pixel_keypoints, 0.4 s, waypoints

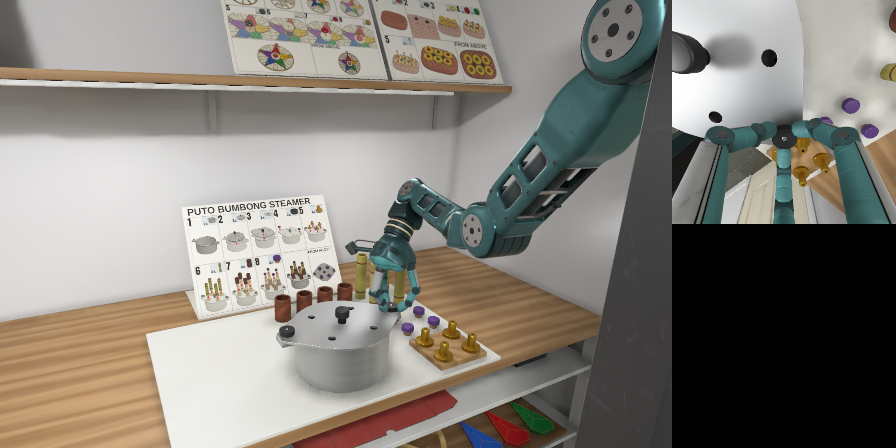R 119 176 995, -2 96 28, 71 -18 68, 25, tips 0 -19 150, 17 10 150, -21 12 151. Base. Camera 573, 2 -96 -28

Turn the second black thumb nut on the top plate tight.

R556541500546617517559618483t500513494i480488487m523486486 B500500500
